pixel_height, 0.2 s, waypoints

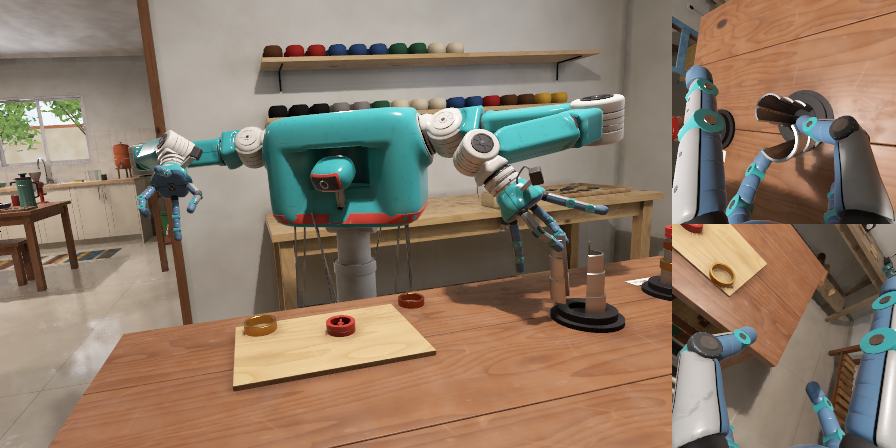R -350 103 838, 16 58 -80, -98 -1 -20, 69, tips 0 -42 123, 96 0 109, 0 41 123, -94 0 111. L 373 186 696, 54 74 -41, -60 -1 -80, 34, tips 0 24 123, 83 0 119, 0 -23 123, -83 0 119. Base. Camera 319, -1 18 98, 100 7 0

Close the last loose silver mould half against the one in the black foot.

R168209215500500500499t500501500i500500500m500500500r497500497 L560241133501500500486t500486494i502500498m500520491r498500498 B500500500
